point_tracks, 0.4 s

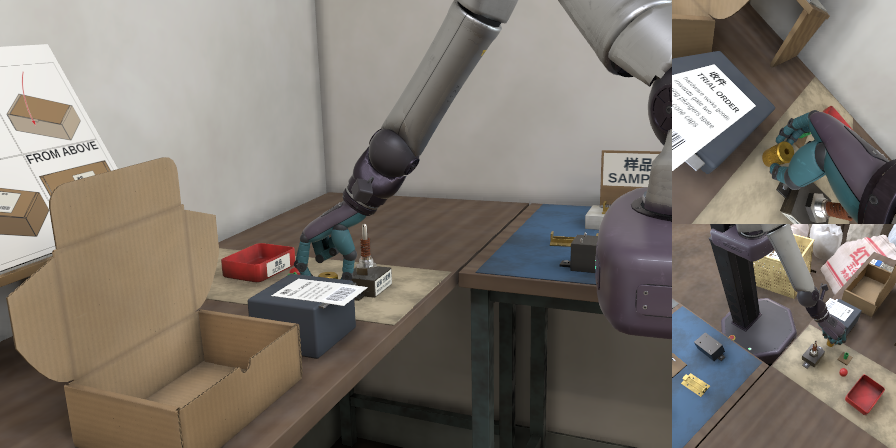R -13 94 1191, 6 97 25, -96 -1 27, 31, tips 16 22 124, 25 68 125, 7 68 125, -10 43 56, -22 41 51. Base. Camera 431, -6 -97 -25
0: (321.8, 209.0, 1.161)
1: (342.0, 282.6, 1.184)
2: (311.6, 281.7, 1.198)
3: (0.016, 0.022, 0.124)
4: (0.025, 0.068, 0.125)
5: (0.007, 0.068, 0.125)
6: (-0.010, 0.043, 0.056)
7: (-0.022, 0.041, 0.051)
base: (0.000, 0.000, 0.000)

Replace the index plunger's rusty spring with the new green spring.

0: (321.8, 209.1, 1.162)
1: (344.7, 282.9, 1.183)
2: (308.8, 281.8, 1.199)
3: (0.015, 0.020, 0.124)
4: (0.024, 0.074, 0.125)
5: (0.006, 0.075, 0.125)
6: (-0.010, 0.040, 0.063)
7: (-0.021, 0.040, 0.056)
